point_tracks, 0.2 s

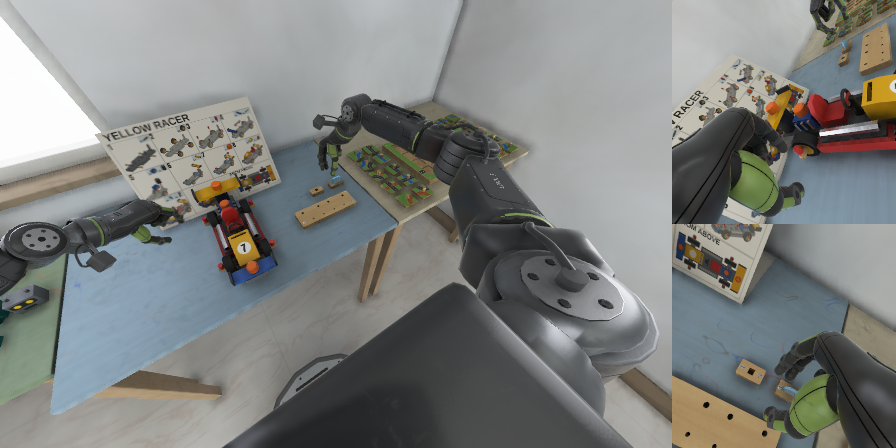R -25 -184 754, -5 81 59, -53 -52 67, 38, tips 15 20 125, 23 72 126, 6 74 125, -10 40 66, -22 39 60. L -415 14 575, 11 33 94, -40 88 -27, 24, tips 15 -20 124, 15 -74 125, 6 -44 74, -10 -40 66, -22 -39 60. Base. Camera 588, 0 -62 -78
0: (328.8, 130.1, 0.683)
1: (332.0, 171.0, 0.734)
2: (323.1, 164.8, 0.773)
3: (0.015, 0.020, 0.125)
4: (0.023, 0.072, 0.126)
5: (0.006, 0.074, 0.125)
6: (-0.010, 0.040, 0.066)
7: (-0.022, 0.039, 0.060)
10: (126.0, 210.3, 0.462)
11: (166.7, 236.3, 0.569)
12: (177.0, 220.8, 0.581)
13: (0.015, -0.020, 0.124)
14: (0.015, -0.074, 0.125)
15: (0.006, -0.044, 0.074)
16: (-0.010, -0.040, 0.066)
17: (-0.022, -0.039, 0.060)
base: (0.000, 0.000, 0.000)

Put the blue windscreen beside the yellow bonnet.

0: (331.9, 129.9, 0.689)
1: (334.9, 168.6, 0.756)
2: (327.6, 162.5, 0.785)
3: (0.015, 0.025, 0.125)
4: (0.023, 0.065, 0.126)
5: (0.006, 0.069, 0.125)
6: (-0.011, 0.040, 0.066)
7: (-0.021, 0.039, 0.060)
10: (126.3, 210.2, 0.462)
11: (166.9, 236.1, 0.569)
12: (177.1, 220.8, 0.581)
13: (0.015, -0.019, 0.124)
17: (-0.021, -0.039, 0.060)
